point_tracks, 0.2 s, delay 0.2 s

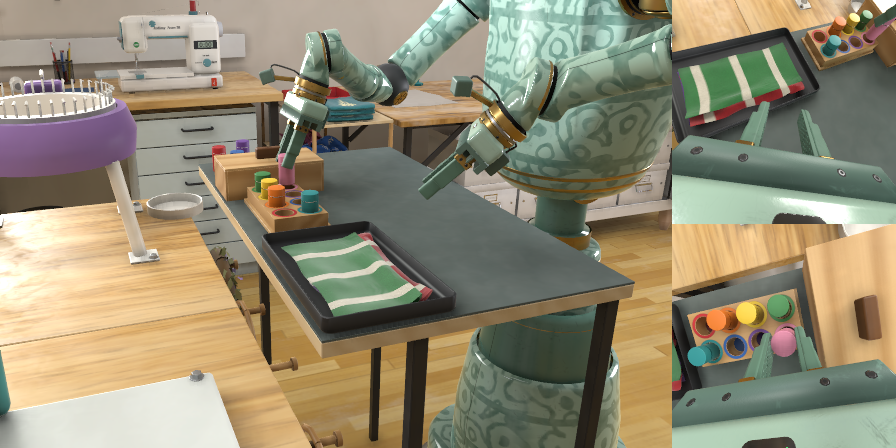R -95 -121 1279, -36 91 20, -36 -33 87, 29. L 141 -58 1015, -69 60 40, 24 -34 91, 39. Base. Camera 427, 1 -94 -35
0: (306.9, 97.8, 1.255)
1: (288.5, 161.7, 1.258)
2: (280.9, 155.2, 1.301)
10: (492.9, 131.3, 0.966)
11: (431.9, 178.5, 1.041)
12: (427.4, 189.7, 0.988)
base: (0.000, 0.000, 0.000)

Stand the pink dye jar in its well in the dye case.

0: (306.1, 100.1, 1.257)
1: (287.4, 163.7, 1.261)
2: (280.4, 157.7, 1.300)
10: (492.9, 131.2, 0.966)
11: (431.9, 178.4, 1.041)
12: (427.4, 189.6, 0.988)
